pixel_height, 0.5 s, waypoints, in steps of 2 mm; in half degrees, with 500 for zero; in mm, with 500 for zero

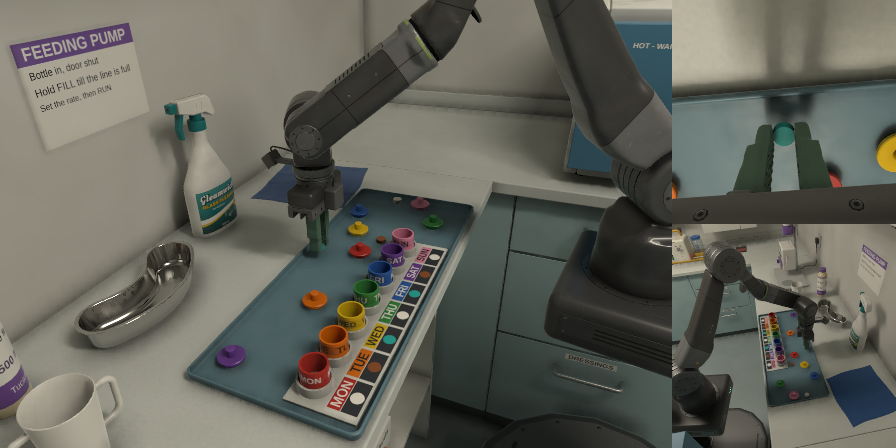R -51 458 755, 0 100 0, 43 0 90, 16. Camera 1371, -2 49 87, 100 5 0

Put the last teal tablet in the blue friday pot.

R355240475500500500499
